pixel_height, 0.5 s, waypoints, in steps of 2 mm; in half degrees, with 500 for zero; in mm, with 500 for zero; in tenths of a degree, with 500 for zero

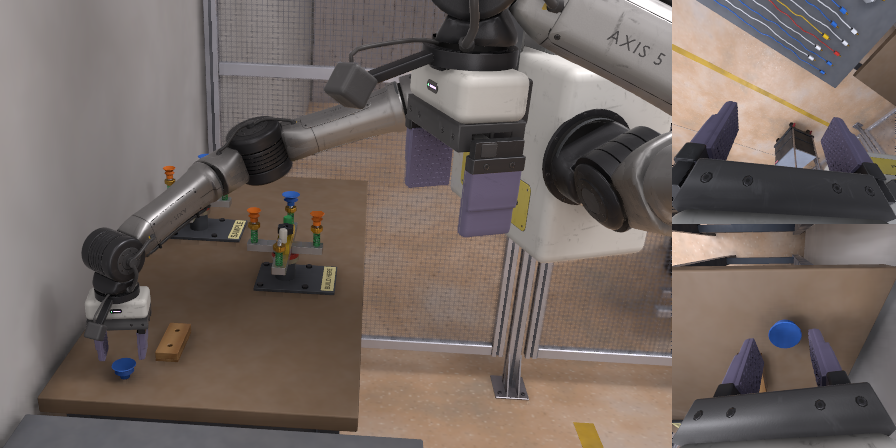R -330 684 1023, 0 100 0, -99 0 -12, 53. L 101 205 538, 0 100 0, -29 0 96, 94. Base. Camera 1592, 1 40 92, 100 -4 0

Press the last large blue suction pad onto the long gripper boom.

R122353448500500501500 L454192693 B500500500
